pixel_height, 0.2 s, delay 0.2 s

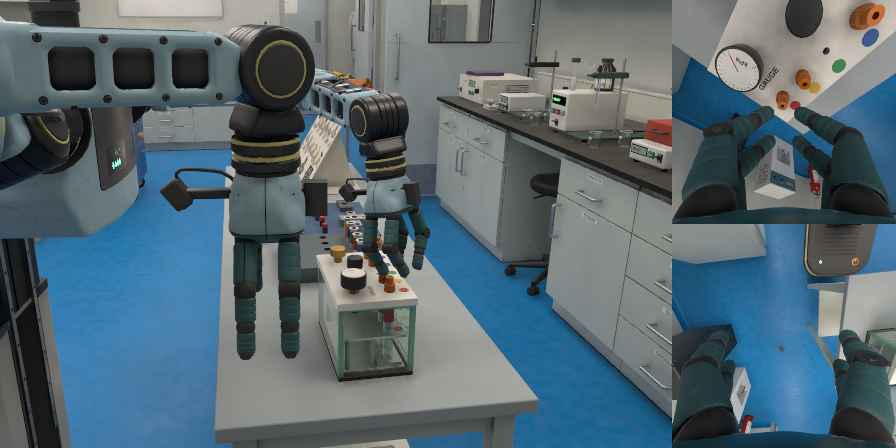R -60 262 532, 0 100 0, -6 0 100, 112, tips 19 -66 131, 19 66 131, -19 66 131, -19 -66 131. L 98 357 875, 16 98 -14, 63 0 78, 20, tips 18 18 131, 19 -18 131, -19 -17 131, -19 18 131. Base. Camera 540, 0 32 95, 100 0 0

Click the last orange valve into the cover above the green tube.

R270306279500500500500 L398226213501481501501t500500500i500500500m500500500r500500500
